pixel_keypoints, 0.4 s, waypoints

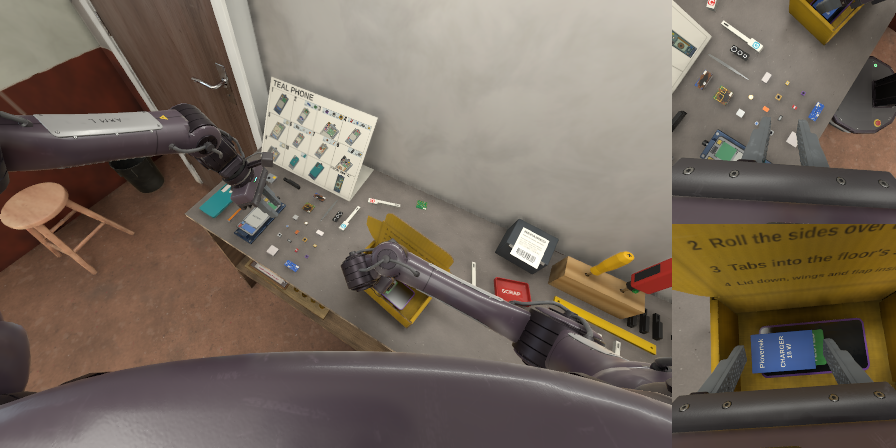R 122 138 773, 35 17 92, 72 59 -38, 87. L -164 -44 719, 42 52 74, -9 84 -54, 29. Base. Head 0 57. Camera 1580, 0 -54 -84

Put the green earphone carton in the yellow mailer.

R561591391551568410584610405 L407431499436485499439463499 B500500500 E501500
